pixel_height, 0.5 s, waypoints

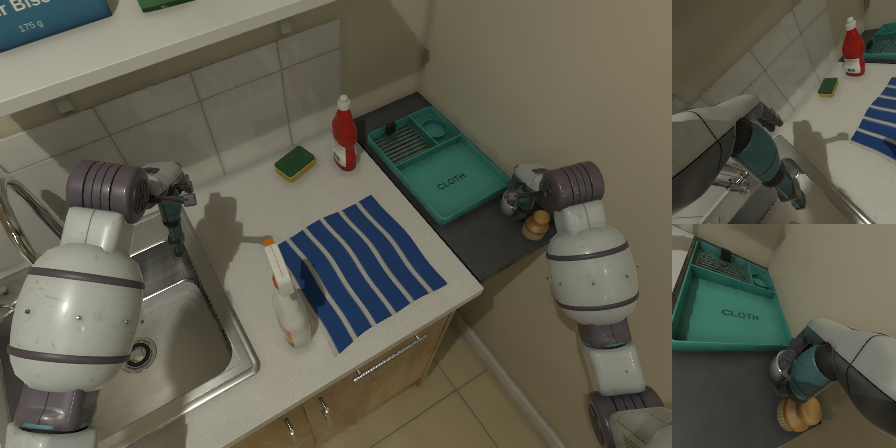R 410 894 655, 1 100 0, 8 0 100, 18, tips 21 39 153, 29 77 155, 6 78 155. L -315 705 508, 0 100 0, 12 0 -99, 119, tips 21 14 152, 30 -130 154, 6 -130 154. Base. Camera 934, -2 82 57, 100 3 0

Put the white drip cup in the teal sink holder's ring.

R515206039500500500487t500507500i500493500m500492500 L180215228 B500500500
